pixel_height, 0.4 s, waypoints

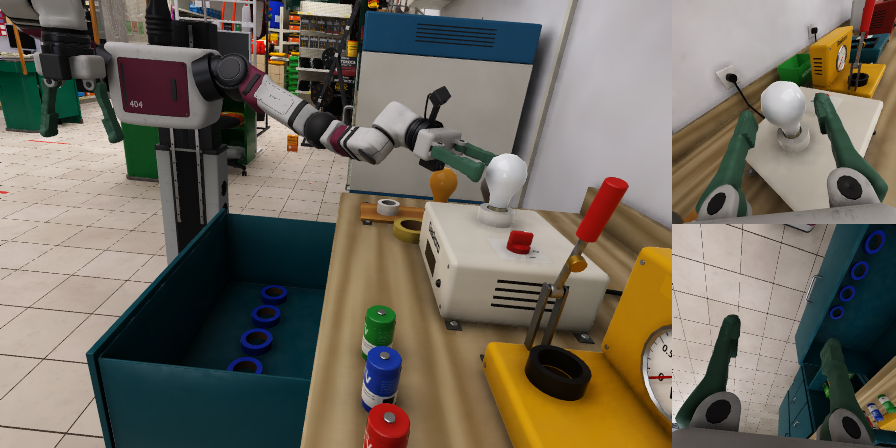R -417 148 675, 0 100 0, 100 0 -6, 100. L 254 143 618, 63 16 -76, -77 0 -64, 72. Camera 594, 3 39 92, 100 -7 0

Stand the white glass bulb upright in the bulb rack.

R081131446500500500500 L503173447500499500500
